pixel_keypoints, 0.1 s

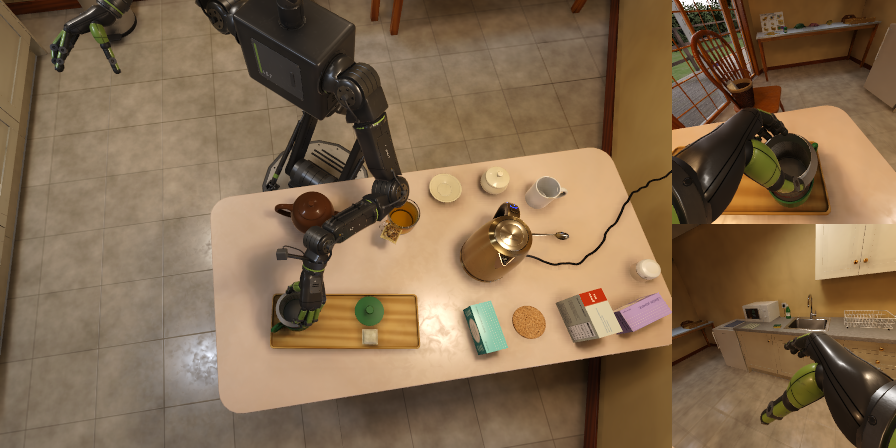R -574 -363 989, -5 95 32, -93 7 -35, 96, tips 15 -12 123, 21 106 124, 4 106 125, -13 107 122, -28 104 102. L -118 233 1187, -48 51 71, -30 -86 42, 74, tips 14 3 124, 22 -82 126, 4 -91 126, -13 -90 121, -28 -90 109. Base. Camera 1335, -1 -35 -94

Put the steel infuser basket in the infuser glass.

R246180500281267500224263500 L479595482455594485464649480t500507500i500488500m500492500r500490500l500492497 B500500500
